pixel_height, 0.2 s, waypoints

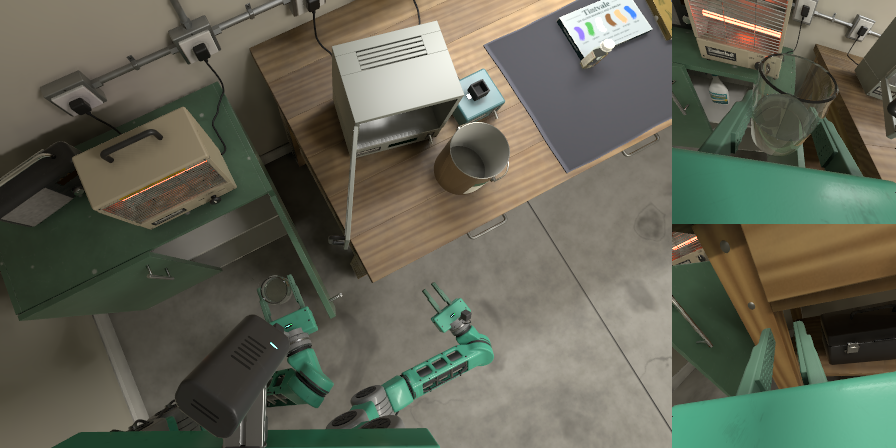R 298 1213 24, -59 5 80, 81 0 59, 26. L -144 922 21, -39 28 88, 92 0 40, 67. Base. Camera 1435, 0 98 18, 100 0 0

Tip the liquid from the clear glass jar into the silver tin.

R428285223500500500500 L275284513500500500492 B494470511
